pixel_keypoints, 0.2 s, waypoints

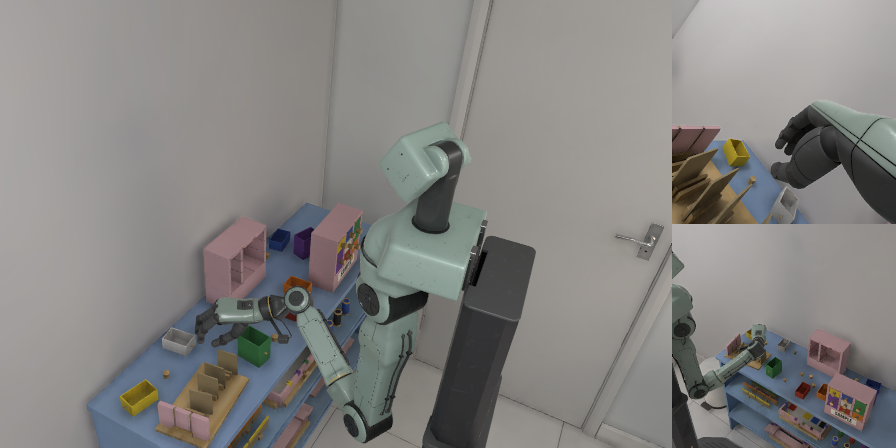R -337 306 1615, -65 65 40, -76 -47 -45, 23, tips 20 35 149, 30 77 150, 8 77 150, -14 48 79. Base. Camera 1375, 8 -82 -57

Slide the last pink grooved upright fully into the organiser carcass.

R394638487378683491362676486t500500500i500500500m500500500r500500500
